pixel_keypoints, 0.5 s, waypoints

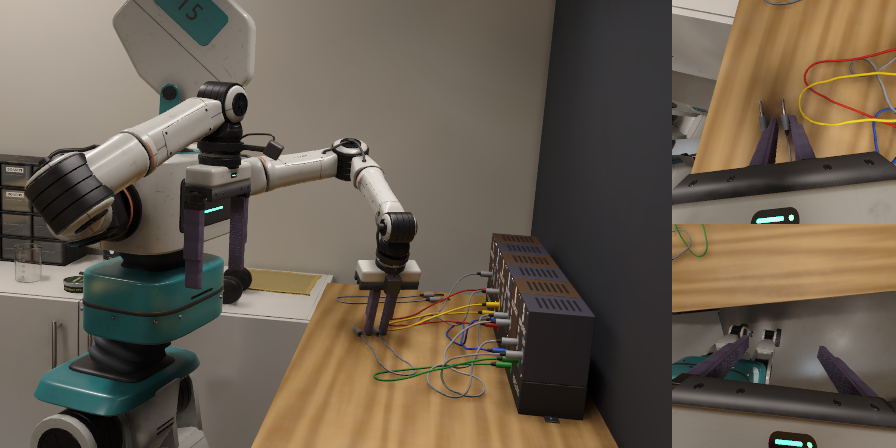R -186 72 1260, -6 98 18, -34 15 -93, 128. L 87 228 1773, -15 86 49, 96 1 27, 22. Base. Camera 552, 6 -98 -18

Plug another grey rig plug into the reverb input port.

R383454500 L549587500543654498534654502 B500500500
